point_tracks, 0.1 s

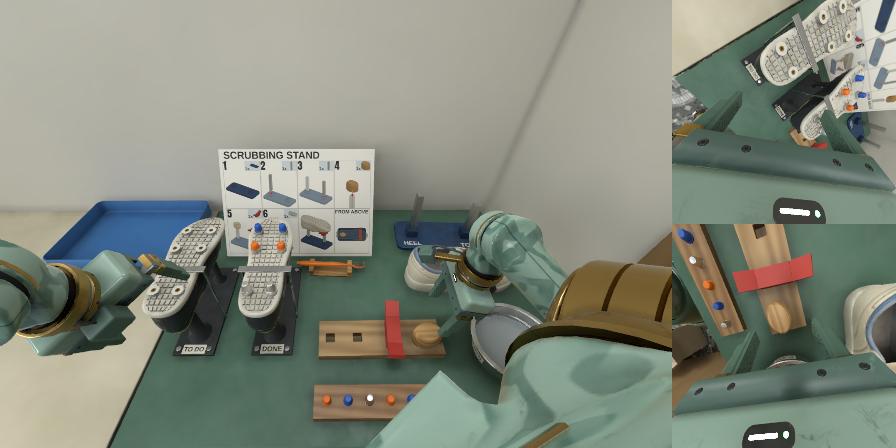R 205 171 555, -20 71 68, 4 -68 73, 74. L -275 118 413, 3 31 95, 67 -72 21, 110. Base. Head -38 42. Camera 1425, 0 -74 -67
0: (471.4, 274.1, 0.474)
1: (445.1, 332.8, 0.521)
2: (434.3, 289.5, 0.589)
10: (71.5, 299.4, 0.299)
11: (181.7, 270.1, 0.426)
12: (110.1, 339.1, 0.399)
base: (0.000, 0.000, 0.000)
head: (-0.658, 0.737)

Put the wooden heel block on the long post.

0: (463.0, 281.4, 0.484)
1: (445.0, 340.6, 0.528)
2: (428.8, 297.4, 0.597)
10: (71.6, 299.2, 0.299)
11: (181.6, 270.0, 0.427)
12: (110.1, 339.0, 0.399)
